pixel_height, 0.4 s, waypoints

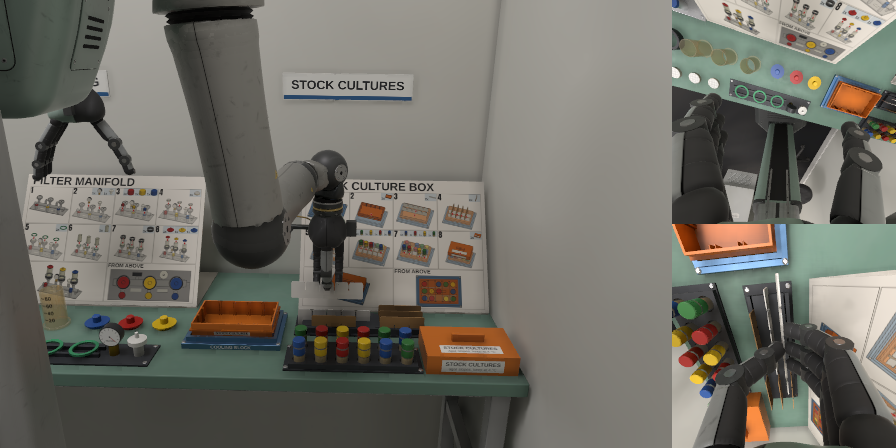R -12 434 930, 0 100 0, 4 0 100, 0, tips 0 -8 144, 23 7 146, 0 7 146, -23 7 146. L -462 195 901, 0 100 0, 98 0 19, 126, tips 0 76 145, 23 -74 147, 0 -74 147, -23 -74 147. Base. Camera 529, 0 32 95, 100 -1 0

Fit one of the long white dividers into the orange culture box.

R251289098512499506500t500508496i500496498m500495498r500496498 L084167334500500500500 B500500500
